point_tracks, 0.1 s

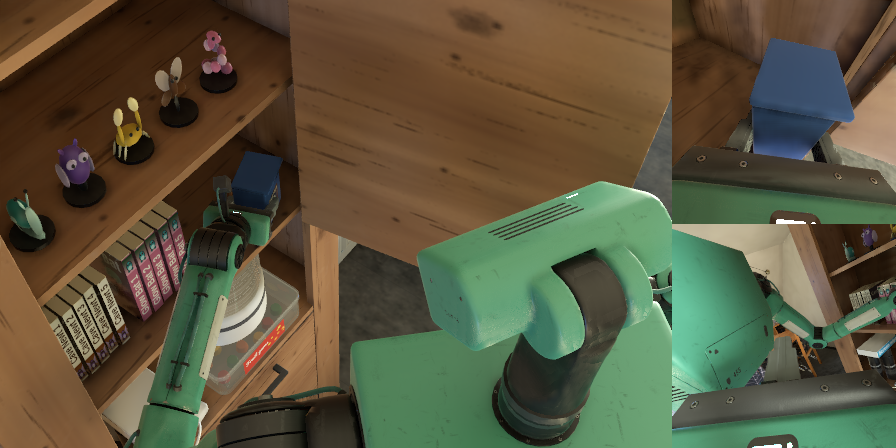R 270 129 1068, -91 19 -36, -40 -52 75, 0. L -146 -41 1465, 22 -41 88, 97 18 -15, 60. Camera 1178, -1 -62 -79
0: (610.7, 299.9, 1.111)
1: (543.4, 325.1, 1.061)
2: (534.4, 315.9, 1.076)
10: (232.7, 227.9, 1.359)
11: (275.5, 204.1, 1.459)
12: (233.6, 196.3, 1.471)

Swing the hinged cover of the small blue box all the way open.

0: (575.8, 309.6, 1.129)
1: (504.1, 327.5, 1.084)
2: (496.8, 318.9, 1.100)
10: (227.3, 239.4, 1.345)
11: (268.0, 213.5, 1.445)
12: (230.9, 206.9, 1.456)
